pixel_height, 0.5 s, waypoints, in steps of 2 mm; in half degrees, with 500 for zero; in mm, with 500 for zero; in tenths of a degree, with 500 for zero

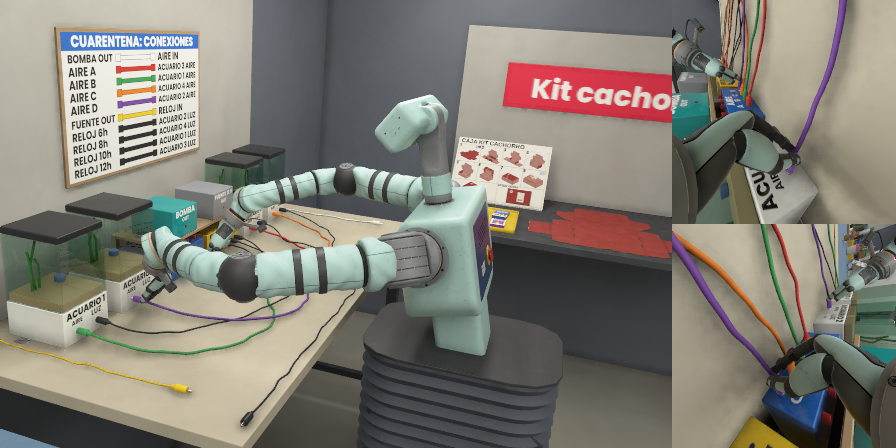R -316 649 1654, -43 83 35, -38 18 -91, 0, tips 18 32 104, 21 47 106, 6 38 53. L -415 647 1363, -58 81 3, -30 -18 -94, 0, tips 15 -31 105, 16 -46 106, 6 -38 53. Base. Camera 1501, 2 30 95, 100 -7 0

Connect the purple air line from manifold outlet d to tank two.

R206256425500500500500t497514495i496485493m500500500 L140297426500500500500t500484494i500516494m500500500 B500500500
